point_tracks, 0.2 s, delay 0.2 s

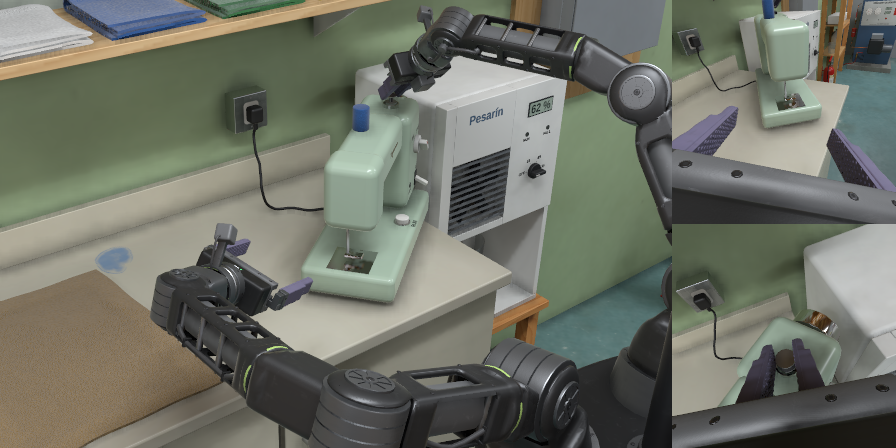R 110 -264 1773, -35 25 90, 89 -22 41, 23. L -98 66 1393, 40 -13 91, 82 49 -29, 110. Camera 935, 1 -87 -49
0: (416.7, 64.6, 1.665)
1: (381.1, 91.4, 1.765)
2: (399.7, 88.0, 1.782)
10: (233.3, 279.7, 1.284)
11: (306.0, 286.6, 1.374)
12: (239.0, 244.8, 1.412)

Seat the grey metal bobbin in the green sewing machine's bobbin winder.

0: (416.3, 69.2, 1.670)
1: (385.8, 94.7, 1.774)
2: (394.5, 93.1, 1.782)
10: (233.3, 279.7, 1.284)
11: (306.0, 286.6, 1.374)
12: (239.0, 244.7, 1.412)
